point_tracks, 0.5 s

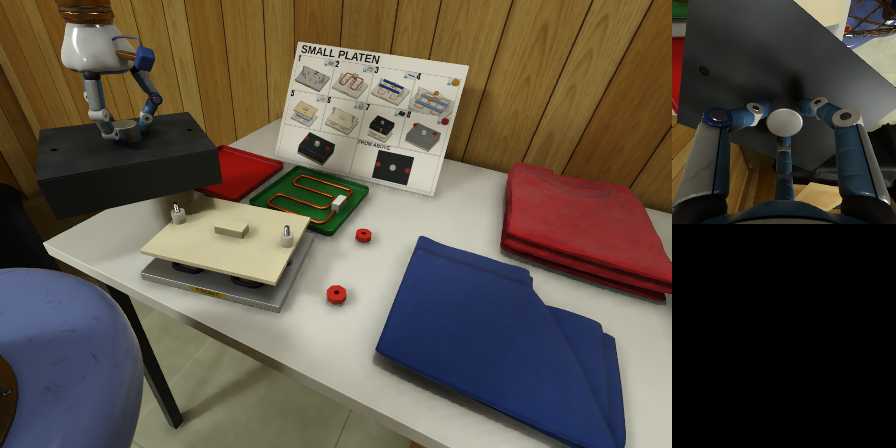R -334 -150 538, -6 80 60, -83 29 -47, 32, tips 0 -24 146, 21 13 146, -21 12 146. Camera 416, 7 -80 -60
0: (96.5, 43.8, 0.466)
1: (142.0, 125.6, 0.550)
2: (104.7, 130.9, 0.525)
3: (0.000, -0.024, 0.146)
4: (0.021, 0.013, 0.146)
5: (-0.021, 0.012, 0.146)

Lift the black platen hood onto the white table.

0: (94.1, 100.0, 0.532)
1: (128.2, 164.2, 0.618)
2: (108.5, 172.5, 0.591)
3: (0.000, 0.001, 0.132)
4: (-0.011, -0.007, 0.124)
5: (0.011, -0.006, 0.123)
